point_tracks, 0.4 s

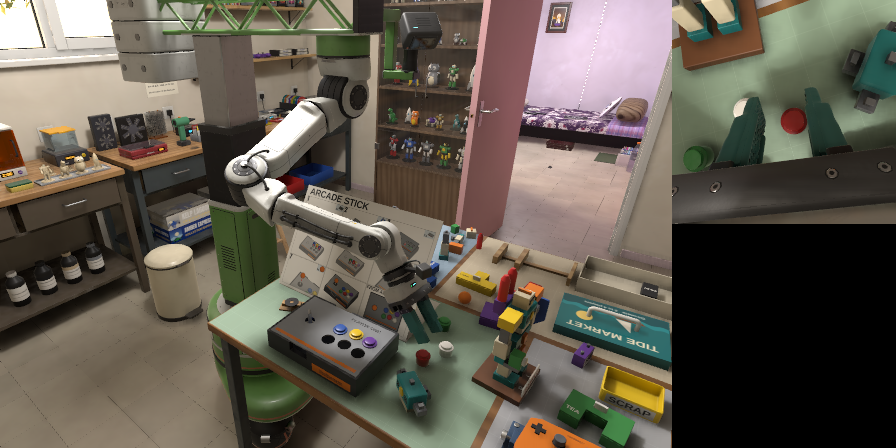R 199 233 892, 45 89 -6, -71 31 -63, 39. Base. Camera 686, -1 -90 -43
0: (401.8, 281.0, 0.900)
1: (435.1, 324.7, 0.911)
2: (419.4, 337.8, 0.874)
base: (0.000, 0.000, 0.000)

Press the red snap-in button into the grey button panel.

0: (401.2, 284.6, 0.903)
1: (434.4, 328.1, 0.914)
2: (418.7, 341.4, 0.877)
